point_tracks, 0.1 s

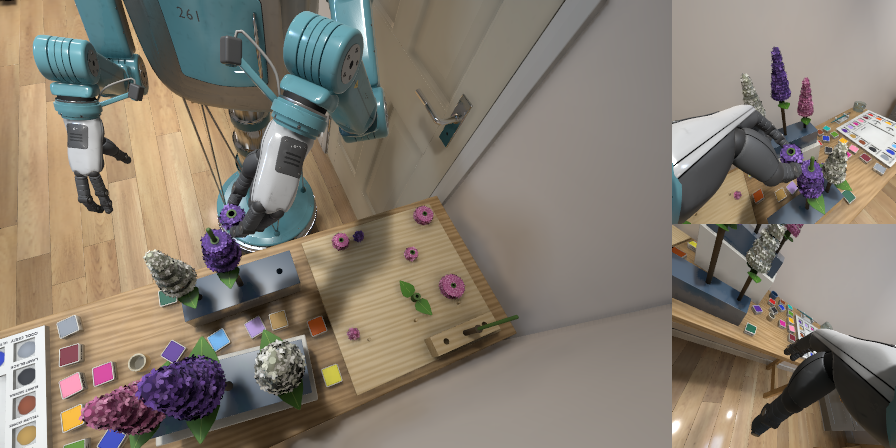R -442 -83 653, -10 44 89, -7 89 -45, 96, tips 15 -12 123, 21 106 124, 4 106 125. L -130 -12 426, -64 43 63, -19 -89 42, 16, tips 16 -25 124, 15 -67 125, 7 -45 66. Base. Camera 761, 10 -44 -89
0: (78.2, 142.0, 0.546)
1: (124.9, 158.3, 0.679)
2: (103.3, 206.7, 0.628)
3: (0.015, -0.012, 0.123)
4: (0.021, 0.106, 0.124)
5: (0.004, 0.106, 0.125)
10: (285.8, 164.2, 0.350)
11: (234.7, 202.4, 0.434)
12: (236.3, 226.3, 0.419)
13: (0.016, -0.025, 0.124)
14: (0.015, -0.067, 0.125)
15: (0.007, -0.045, 0.066)
base: (0.000, 0.000, 0.000)

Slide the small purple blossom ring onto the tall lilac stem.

10: (271.6, 165.9, 0.349)
11: (223.3, 208.8, 0.429)
12: (224.0, 222.9, 0.420)
13: (0.016, -0.031, 0.123)
14: (0.016, -0.061, 0.124)
